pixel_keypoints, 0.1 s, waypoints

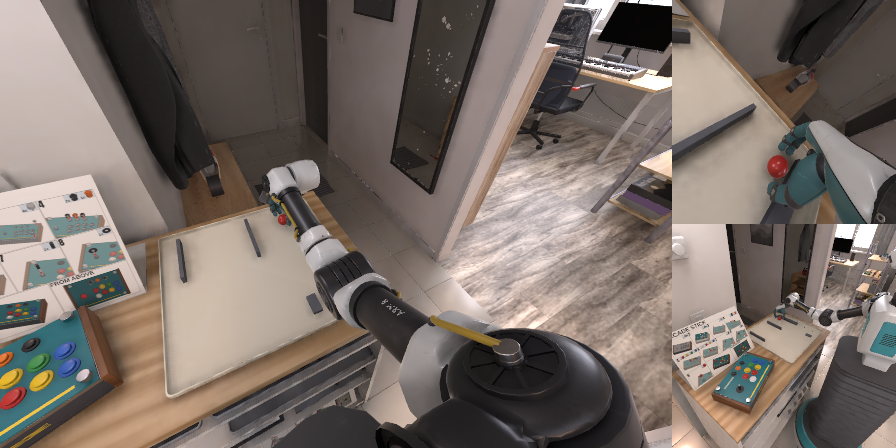R -167 -23 861, -2 73 68, -67 -51 53, 49, tips 15 15 124, 23 78 126, 6 79 125, -10 40 66, -22 39 60. Base. Head -38 42. Camera 611, 2 -73 -69

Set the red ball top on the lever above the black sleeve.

R441444507452498509441483503t500500501m500500501r500500500l500500500 B500500499 E503499
